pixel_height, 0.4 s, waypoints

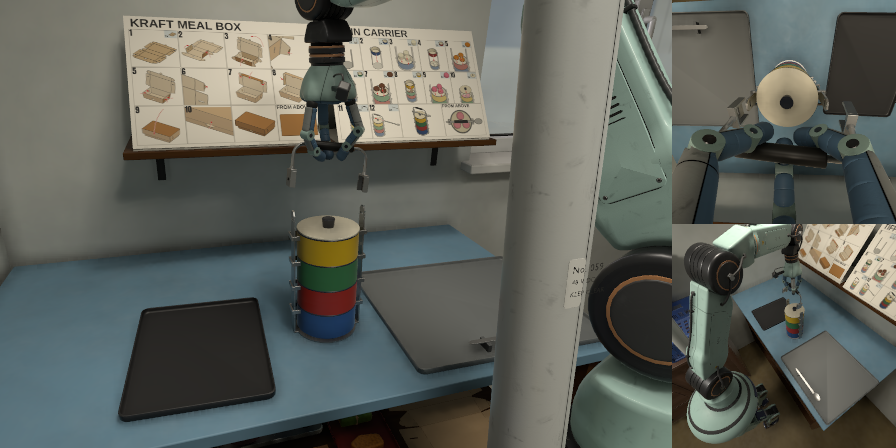R -5 182 804, 6 100 1, -97 5 24, 12, tips 0 -20 145, 12 12 144, -5 3 145. Base. Camera 545, 1 37 93, 100 -3 0

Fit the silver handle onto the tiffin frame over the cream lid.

R328164339504508484505t500494501i507499502m502499499
